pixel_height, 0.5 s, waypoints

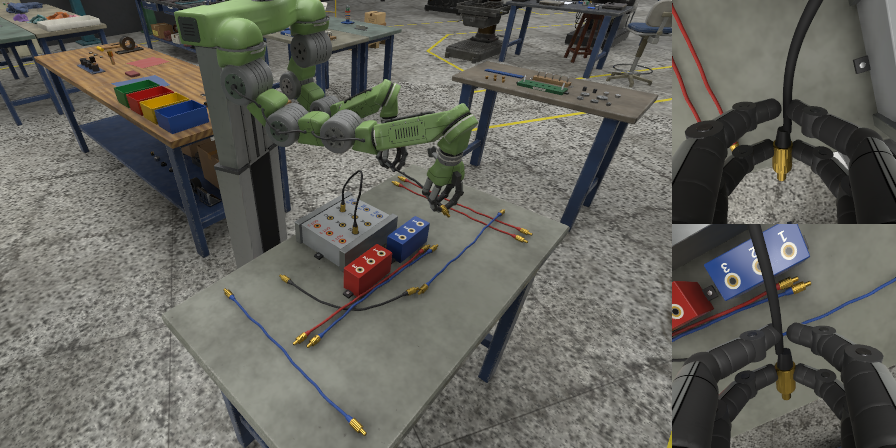R 286 621 913, 2 99 14, 93 -7 36, 3, tips 18 -8 146, 18 10 146, -18 14 145, -18 -12 145. L 198 679 1234, 14 99 -10, -90 8 -43, 3, tips 18 8 146, 18 -10 147, -18 -14 145, -18 13 145. Base. Camera 852, 0 60 80, 100 1 0

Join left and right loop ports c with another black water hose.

R438202231500500500497t500546462i500444441m500446449r500553449 L392165173500501501497t500454461i500556439m500555447r500446446 B406497416
